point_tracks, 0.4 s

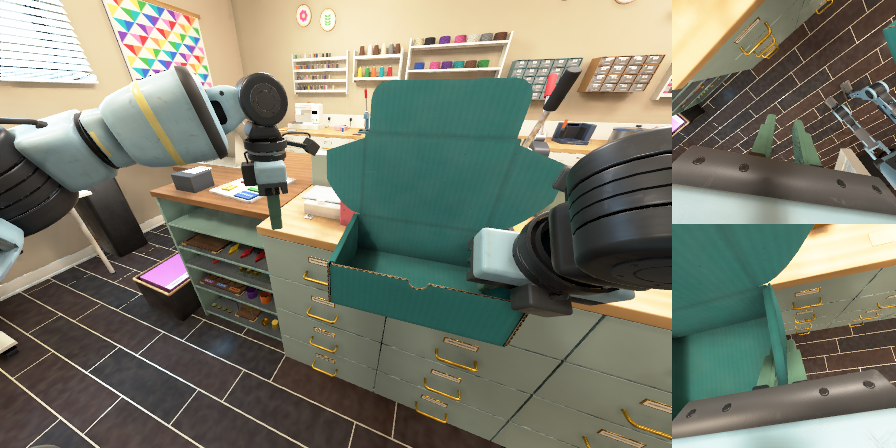R 217 83 309, 18 43 88, 95 15 -26, 9. L -121 -10 449, -2 87 50, 32 47 -82, 24. Base. Head 18 30. Camera 1238, 0 -87 -50
0: (550.8, 257.9, 0.203)
1: (480.2, 281.1, 0.313)
2: (504.0, 285.9, 0.305)
10: (266.7, 157.2, 0.389)
11: (275.9, 223.2, 0.430)
12: (273.6, 213.1, 0.467)
base: (0.000, 0.000, 0.000)
head: (0.316, 0.523)

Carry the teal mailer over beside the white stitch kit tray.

0: (552.9, 258.3, 0.202)
1: (484.8, 282.0, 0.311)
2: (501.3, 285.3, 0.306)
10: (266.9, 157.0, 0.388)
11: (276.1, 223.2, 0.429)
12: (273.8, 213.0, 0.466)
base: (0.020, 0.013, -0.057)
